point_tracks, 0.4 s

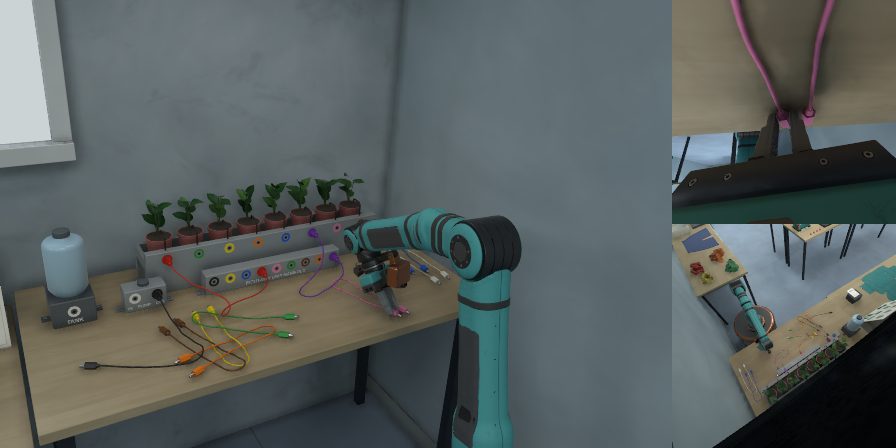R 159 243 1699, 39 92 -1, 65 -27 71, 16. Camera 910, 5 -91 -40
0: (374.4, 269.4, 1.700)
1: (387.1, 310.6, 1.686)
2: (394.5, 305.9, 1.712)

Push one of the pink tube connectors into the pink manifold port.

0: (366.7, 253.3, 1.677)
1: (384.3, 292.3, 1.678)
2: (387.3, 289.3, 1.694)
